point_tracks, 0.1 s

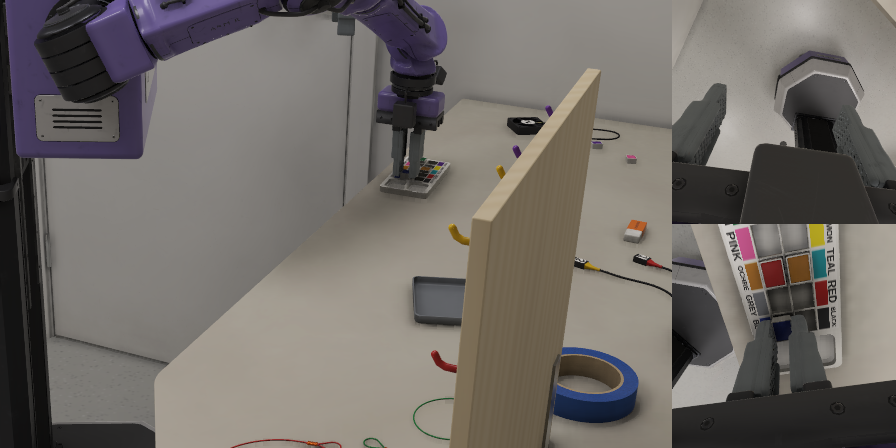R 110 -88 1712, -4 92 38, 94 16 -29, 15. L 12 -348 1872, -4 92 38, 9 39 -92, 94. Base. Camera 598, 4 -92 -38
0: (410.8, 92.6, 1.666)
1: (394.7, 165.1, 1.717)
2: (416.1, 168.4, 1.707)
10: (345.5, -51.1, 1.826)
11: (345.4, 27.6, 1.819)
12: (339.0, 13.2, 1.924)
base: (0.000, 0.000, 0.000)

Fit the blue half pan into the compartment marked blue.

0: (411.3, 91.3, 1.666)
1: (399.8, 164.5, 1.715)
2: (412.1, 166.4, 1.709)
10: (345.4, -51.3, 1.826)
11: (345.4, 27.5, 1.819)
12: (338.9, 13.1, 1.924)
